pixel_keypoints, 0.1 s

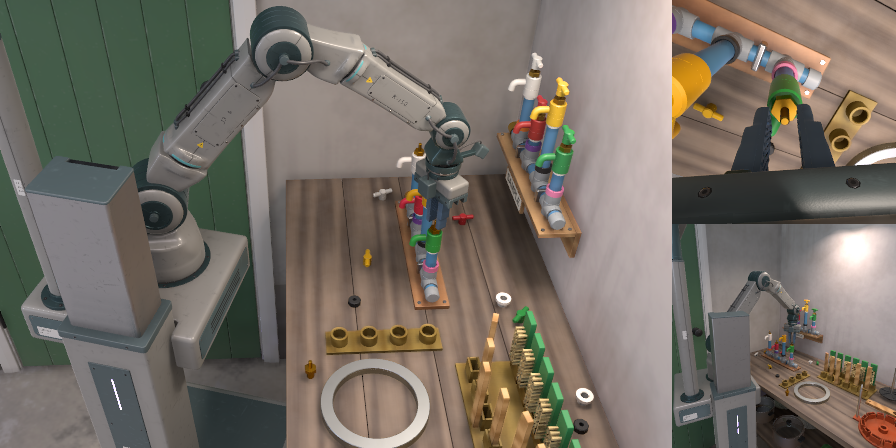R 206 -10 1471, 0 76 64, 53 55 -65, 20. Base. Camera 1898, 1 -76 -64

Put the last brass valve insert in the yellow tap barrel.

R601415490 B500500500
